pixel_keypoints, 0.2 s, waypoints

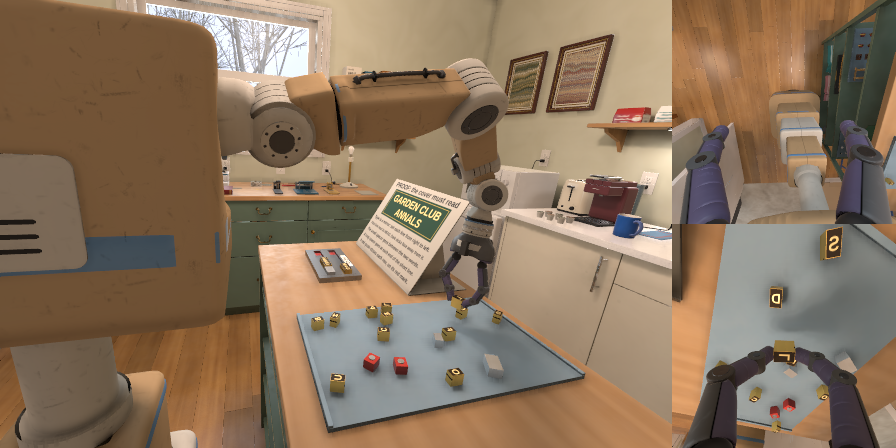R 274 166 696, -18 97 16, 62 24 -75, 18, tips 0 -17 146, 0 17 146. L -549 -95 713, -6 96 27, 96 -2 28, 126, tips 0 75 146, 0 -74 147. Base. Camera 416, 6 -96 -27

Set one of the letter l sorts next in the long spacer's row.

R610522554593591552600596566t500511496i500483493 L253355500297437500223436500 B500500500
